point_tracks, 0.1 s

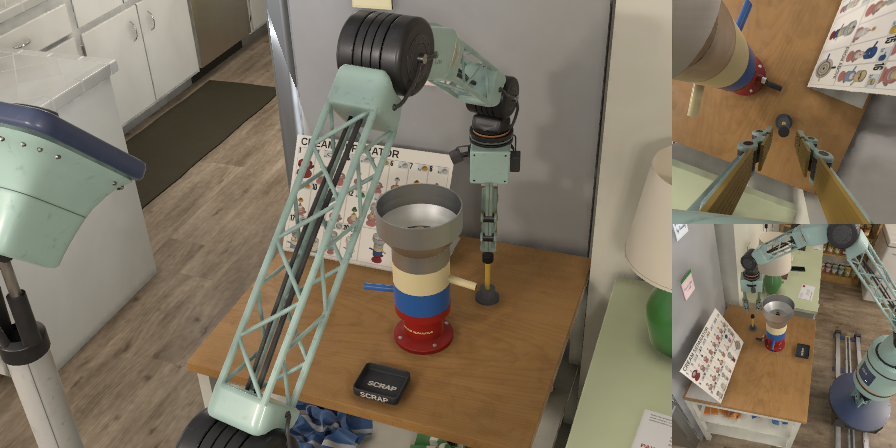R 339 24 1902, 8 84 54, 19 -54 82, 44. Base. Camera 1992, -8 -84 -54
0: (489.0, 187.2, 1.838)
1: (487.4, 241.9, 1.876)
2: (488.6, 226.1, 1.928)
base: (0.000, 0.000, 0.000)

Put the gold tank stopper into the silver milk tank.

0: (488.7, 190.9, 1.842)
1: (487.2, 245.3, 1.881)
2: (488.4, 229.3, 1.933)
